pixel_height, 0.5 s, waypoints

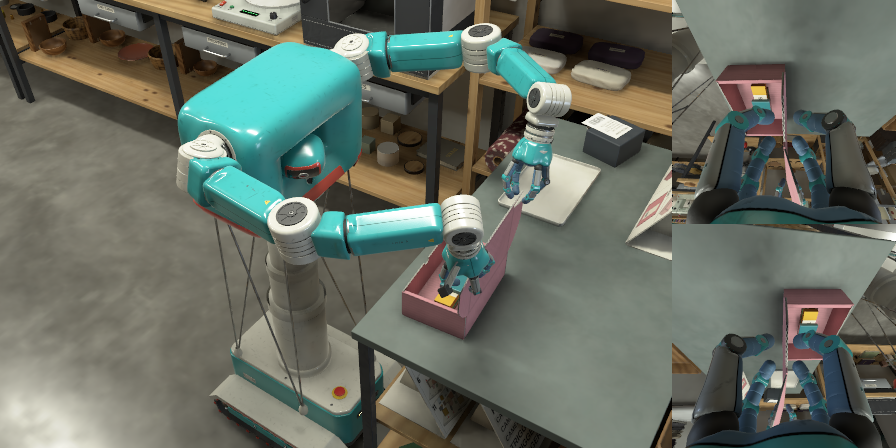R 199 985 986, 15 94 31, -26 -27 93, 33, tips 0 -23 123, 23 0 123, 0 23 123, -23 0 123. L 351 982 1234, -22 94 -27, 95 26 15, 33, tips 0 23 123, 23 0 123, 0 -23 123, -23 0 123. Base. Camera 1206, -4 65 76, 100 6 0

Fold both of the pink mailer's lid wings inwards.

R468280201500500500499t500501500i500500500m500500500r500500500 L518202203500500500501t500500500i500500500m500500500r500500500 B500500500
